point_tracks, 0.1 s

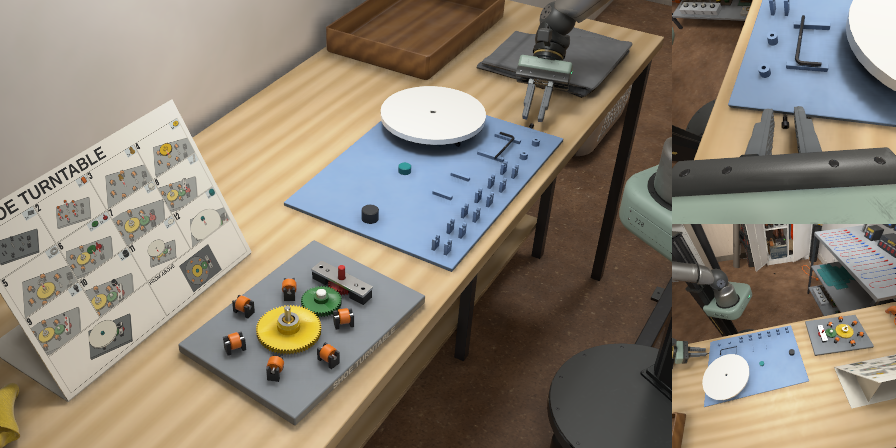R 420 -234 1891, -27 95 -17, -93 -21 30, 22. Base. Camera 1003, -1 -79 -61
0: (545.8, 61.5, 1.911)
1: (542.4, 114.9, 1.885)
2: (522.9, 111.4, 1.897)
base: (0.000, 0.000, 0.000)

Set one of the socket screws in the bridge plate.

0: (545.0, 66.6, 1.919)
1: (541.5, 119.8, 1.892)
2: (522.4, 116.4, 1.904)
